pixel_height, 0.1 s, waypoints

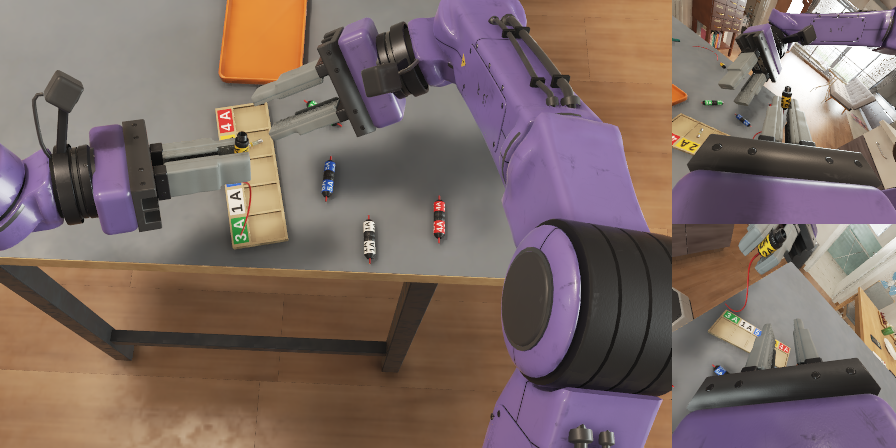R -62 644 371, -90 40 -15, -41 -68 61, 28. L -93 600 294, 96 15 23, 27 -36 -89, 11. Camera 769, 0 93 36, 100 0 0

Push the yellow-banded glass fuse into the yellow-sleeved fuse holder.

R263110086447511476500 L234160169499500500489
